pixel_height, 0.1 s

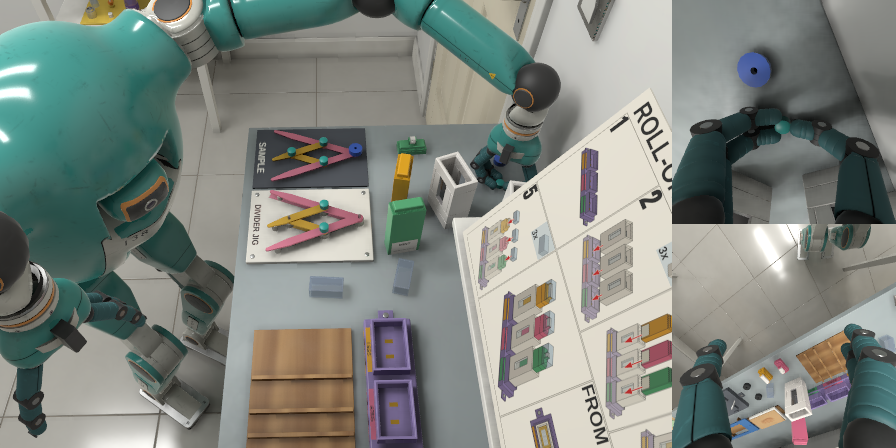R -284 613 244, 0 100 0, 49 0 87, 126, tips 0 -75 146, 12 74 147, -12 74 147. L 297 823 671, 0 100 0, 81 0 -58, 7, tips 0 14 130, 12 -10 131, -12 -10 131. Base. Camera 823, 0 81 58, 100 1 0

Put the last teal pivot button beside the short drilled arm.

R085365210 L499185000500500500497t500498497i500502498m500502498
